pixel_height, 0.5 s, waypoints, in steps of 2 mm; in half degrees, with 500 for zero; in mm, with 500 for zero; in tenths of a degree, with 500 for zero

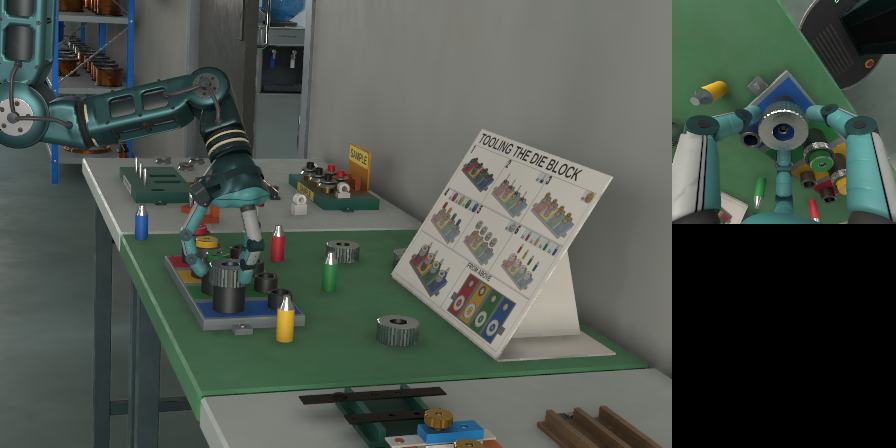R -124 417 1466, 0 100 0, -59 0 81, 61, tips 0 -39 152, 33 19 152, -34 19 152. Base. Camera 1296, 1 23 97, 100 -6 0

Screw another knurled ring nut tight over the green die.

R231255447500500500501t500500500i500500500m500500500 B500500500
